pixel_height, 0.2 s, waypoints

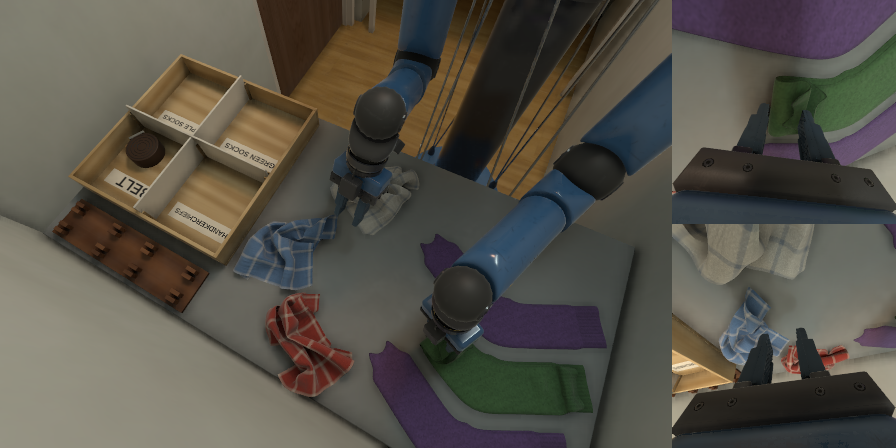R 0 610 270, -21 93 -31, 82 0 -57, 32. L 179 688 45, 12 98 -17, 55 -21 -81, 39. Base. Camera 731, -4 93 37, 100 4 0

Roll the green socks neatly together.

R349212121501501499500 L441334030 B500500500
